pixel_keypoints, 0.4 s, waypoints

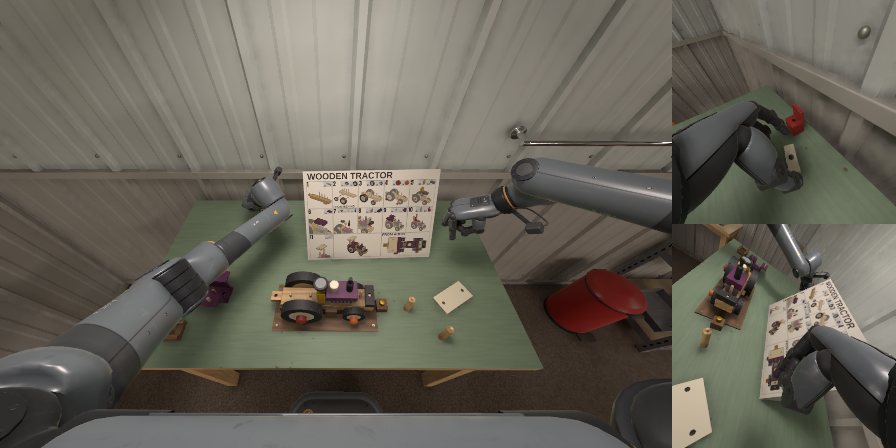R 323 28 648, 0 64 77, -94 -27 22, 0, tips 24 44 81, 23 47 124, 6 44 75, -13 40 67. L -269 -73 882, 14 26 95, 97 15 -19, 41, tips 17 -7 123, 27 -85 125, 6 -44 75, -13 -40 66. Base. Head 0 50. Camera 1528, 0 -64 -77

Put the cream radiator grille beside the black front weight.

R635468500t500499499i500499500m500500500r500499500 L413454510434473510422471507t500500500i500500500m500500500r500500500 B500500500 E500500
